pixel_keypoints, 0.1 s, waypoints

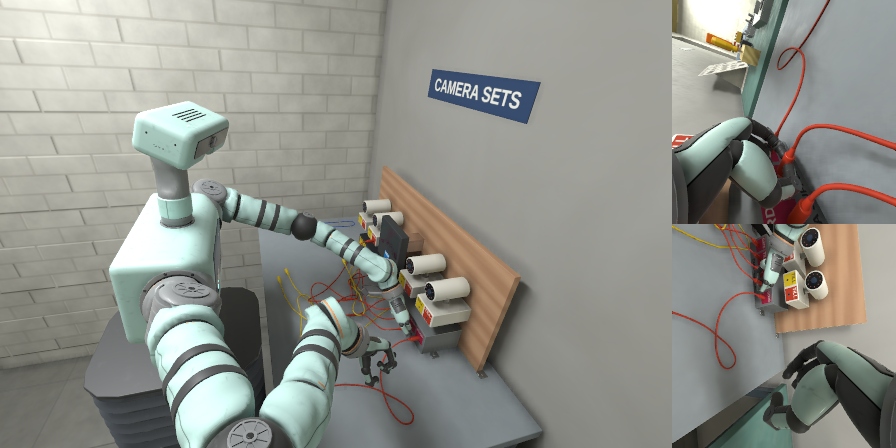R 98 320 646, 26 96 11, 77 -27 58, 11, tips 14 22 91, 15 56 92, 6 36 62. L 214 327 969, 34 76 55, -27 -48 83, 2, tips 15 -28 90, 16 -48 92, 5 -38 53. Base. Camera 779, 5 -87 -48

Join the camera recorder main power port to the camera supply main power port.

R531649501540736498552721503t500500500i500500500m500500500 L561620500568654496570658504t501494498i500506496m500500500 B501499500
